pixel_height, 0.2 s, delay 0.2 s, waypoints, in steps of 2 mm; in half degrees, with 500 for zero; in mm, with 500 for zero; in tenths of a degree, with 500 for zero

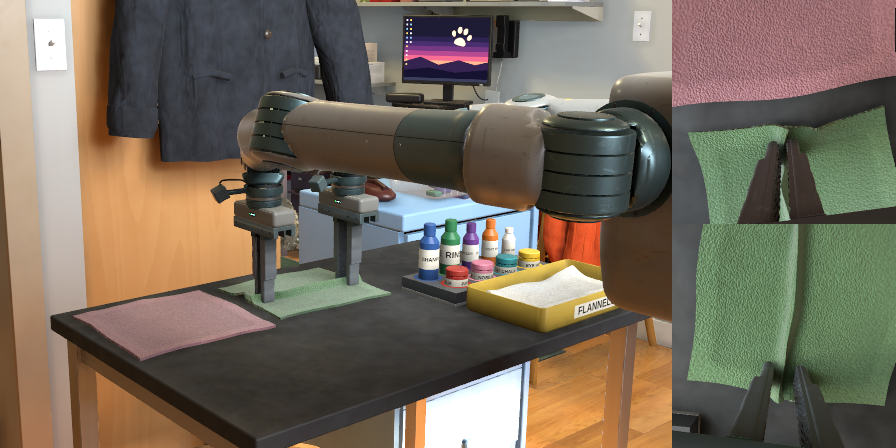R 26 498 1735, 0 100 0, -62 0 79, 23. L -125 498 1615, 0 100 0, -62 0 78, 8. Base. Camera 1274, 0 22 98, 100 -1 0

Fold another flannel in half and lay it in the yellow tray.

R346277386500500500489 L263295386500500500497 B501500500
